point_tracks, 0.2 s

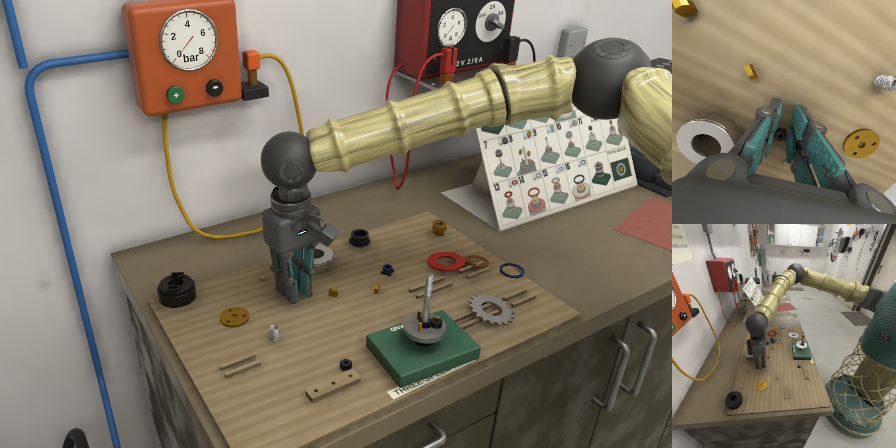R -72 103 1062, -1 86 51, -79 31 -53, 17. Camera 654, 1 -86 -51
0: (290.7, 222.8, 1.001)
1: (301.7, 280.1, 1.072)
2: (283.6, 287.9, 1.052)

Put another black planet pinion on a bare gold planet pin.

0: (290.9, 224.3, 1.003)
1: (297.7, 283.2, 1.069)
2: (288.0, 287.4, 1.058)
